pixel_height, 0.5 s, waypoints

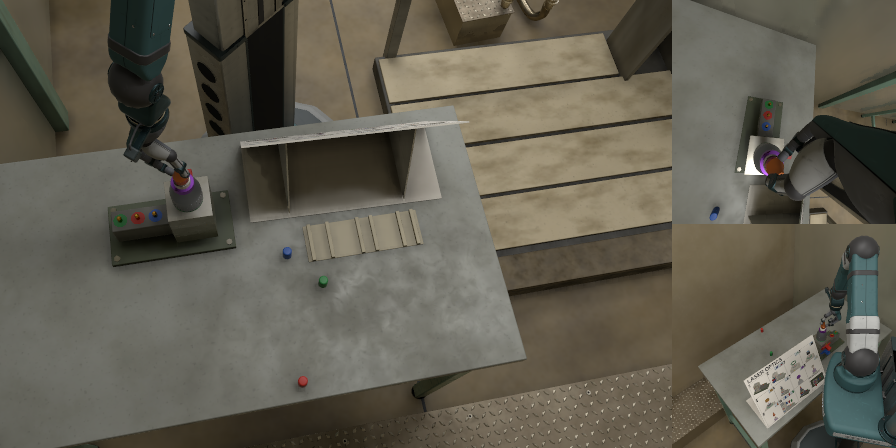R -200 1050 498, 55 80 -25, -73 60 33, 12, tips 16 28 124, 16 65 124, 7 44 66. Base. Camera 1296, 7 93 36, 100 -8 0

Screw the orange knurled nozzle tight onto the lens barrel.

R179168244500618499488t501522493i503480494m500501498 B500500500
